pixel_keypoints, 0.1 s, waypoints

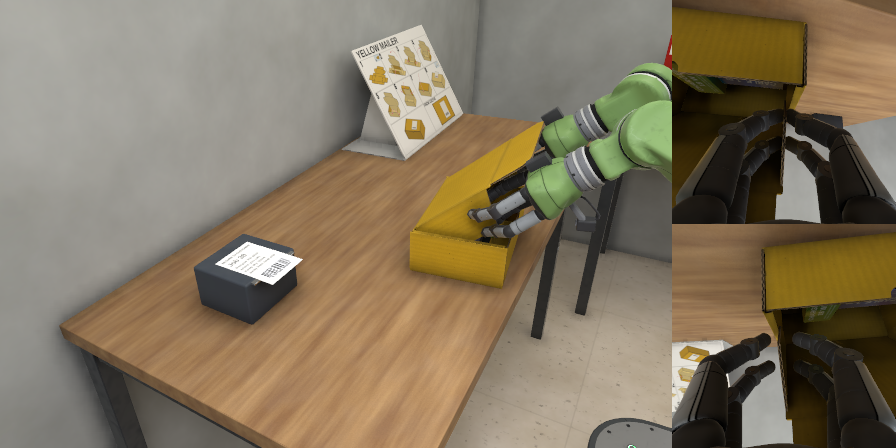R 320 -103 975, -68 41 61, -46 40 -79, 23, tips 18 -22 146, 18 18 146, -18 19 147, -18 -19 146. L 230 -7 809, -68 41 61, -38 51 -77, 0, tips 18 7 146, 18 -6 146, -18 -7 146, -18 6 146. Base. Camera 512, -5 -87 -48

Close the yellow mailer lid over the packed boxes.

R749347489689393488686403492t500502501i500500500m500501500r500499500 L717439500644497500646487500t500480488i500528483m500530481r500472482 B500500500
